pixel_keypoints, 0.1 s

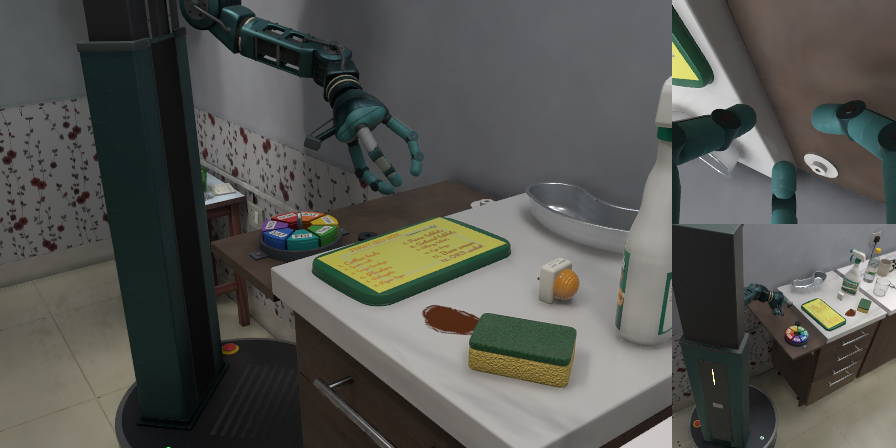R 101 -75 1119, 54 84 -7, 26 -9 96, 44, tips 0 -30 153, 26 15 152, -26 15 152. Base. Camera 391, -4 -93 -37

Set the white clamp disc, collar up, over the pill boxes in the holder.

R558330500598424513587428518t500500500i501500500m500500500 B500500500
